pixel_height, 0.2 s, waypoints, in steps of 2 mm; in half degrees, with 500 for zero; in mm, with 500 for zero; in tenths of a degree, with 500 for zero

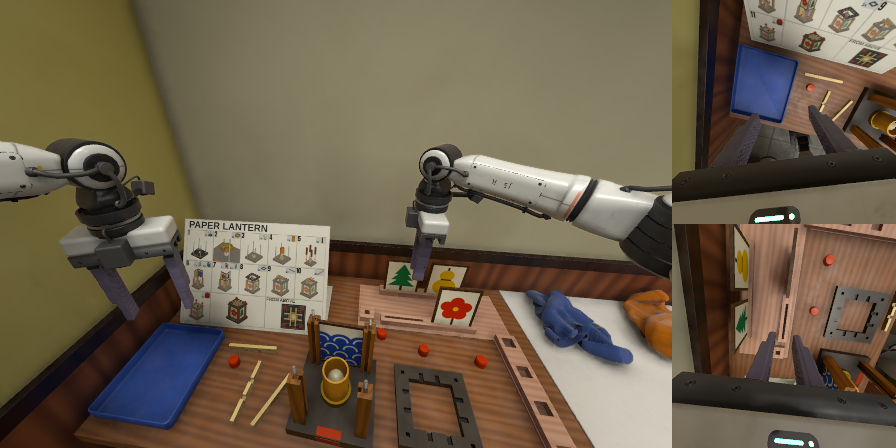R 194 386 448, -1 100 -1, -15 -1 -99, 28. L -320 348 308, 0 100 0, 96 0 27, 80. Base. Camera 1375, 0 50 87, 100 0 0

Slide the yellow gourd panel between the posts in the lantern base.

R429263492501499499500 L159304513 B500500500
